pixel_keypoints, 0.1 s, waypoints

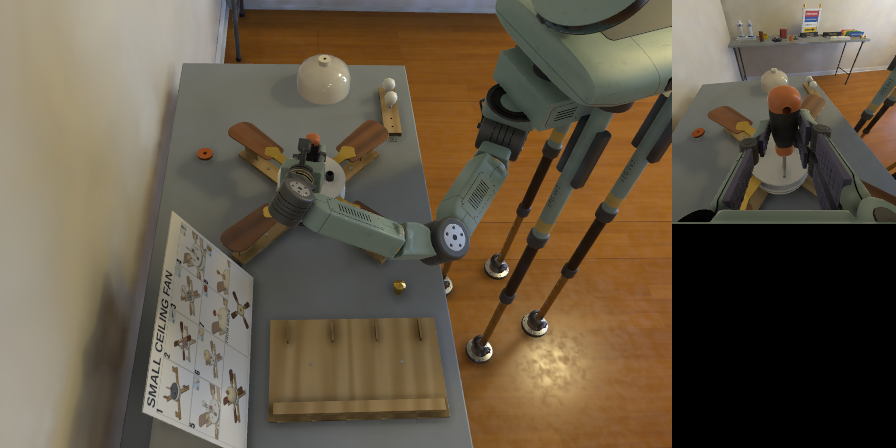R -55 -153 1372, 12 -46 88, 99 15 -5, 32. Base. Camera 2042, 5 -61 -79

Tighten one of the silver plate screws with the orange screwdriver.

R466421495465395499483399499 B500500500
